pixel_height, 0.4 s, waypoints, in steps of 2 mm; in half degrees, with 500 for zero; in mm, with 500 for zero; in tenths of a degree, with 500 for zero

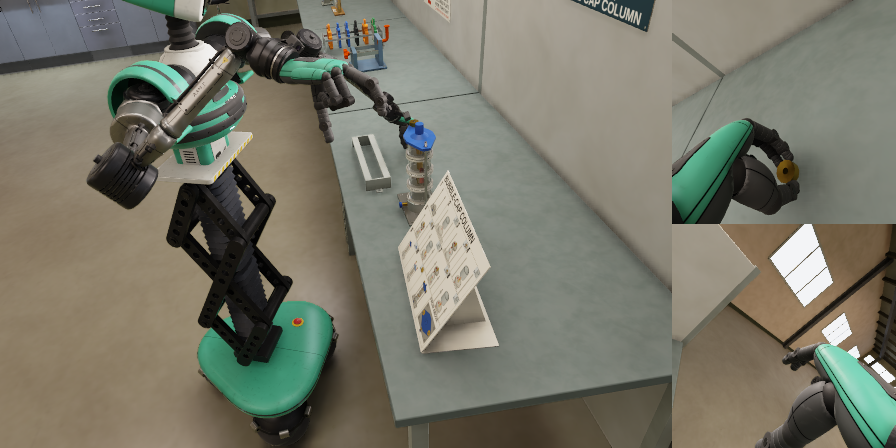R -6 341 753, 38 85 -37, 81 -50 -31, 96, tips 15 -10 123, 24 103 125, 6 103 125, -10 40 66, -22 39 59. L 186 897 1730, 0 100 0, -80 0 -60, 23, tips 15 -28 124, 23 -65 125, 6 -66 125, -10 -40 61, -21 -39 55. Base. Camera 1740, -6 58 81, 99 11 0

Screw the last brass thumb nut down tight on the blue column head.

R354121699500500500500t500500500i500500500m500500500r500500500l500500500 L415136454500501500485t500490497i499505499m500504499r500499497l500499497 B500500500
